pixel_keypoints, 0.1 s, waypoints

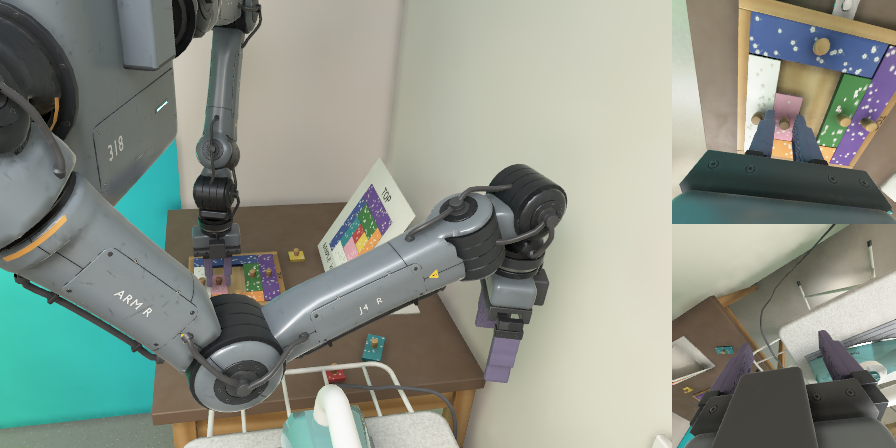R 202 156 781, -5 87 49, -10 49 -87, 94. L -253 117 1295, -6 87 49, 98 -5 20, 27. Base. Camera 782, 6 -87 -49

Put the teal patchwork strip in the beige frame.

L380501497394572497371575497 B500500500
